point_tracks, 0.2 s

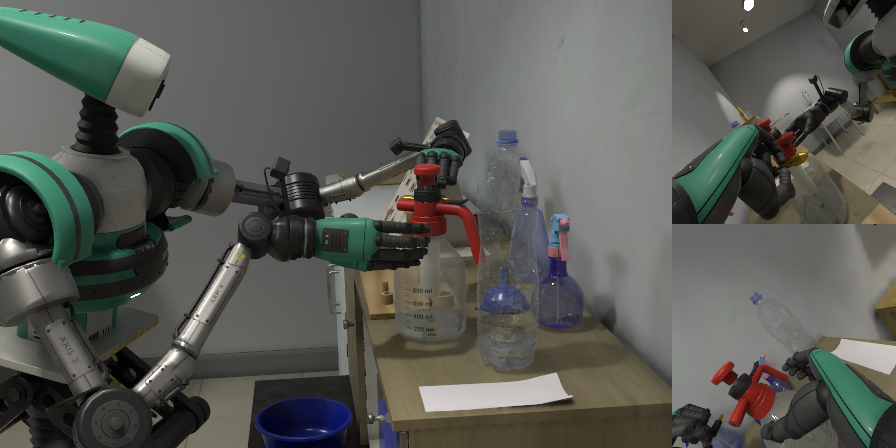R 96 8 1314, 73 -3 68, 68 12 -72, 79, tips 15 0 125, 21 94 125, 4 94 125, -13 95 122, -27 96 107. L 148 -32 1461, -18 89 -43, 23 46 86, 0, tips 18 -35 106, 19 -54 108, 7 -44 64, -10 -41 58, -22 -41 52. Base. Camera 1331, -5 -98 -21
0: (340.8, 231.5, 1.232)
1: (374.7, 224.4, 1.350)
2: (422.7, 232.3, 1.278)
3: (0.015, 0.000, 0.125)
4: (0.021, 0.094, 0.125)
5: (0.004, 0.094, 0.125)
6: (-0.013, 0.095, 0.122)
7: (-0.027, 0.096, 0.107)
10: (431.7, 143.8, 1.512)
11: (423.4, 206.8, 1.469)
12: (421.7, 201.1, 1.452)
13: (0.018, -0.035, 0.106)
14: (0.019, -0.054, 0.108)
15: (0.007, -0.044, 0.064)
16: (-0.010, -0.041, 0.058)
17: (-0.022, -0.041, 0.052)
base: (0.000, 0.000, 0.000)

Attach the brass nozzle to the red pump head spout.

0: (340.8, 231.6, 1.232)
1: (374.7, 224.5, 1.350)
2: (422.8, 232.4, 1.278)
3: (0.015, -0.001, 0.125)
7: (-0.028, 0.096, 0.107)
10: (425.5, 146.9, 1.525)
11: (415.5, 205.8, 1.470)
12: (414.2, 199.0, 1.454)
13: (0.018, -0.039, 0.105)
14: (0.019, -0.051, 0.106)
15: (0.006, -0.044, 0.065)
17: (-0.021, -0.041, 0.052)
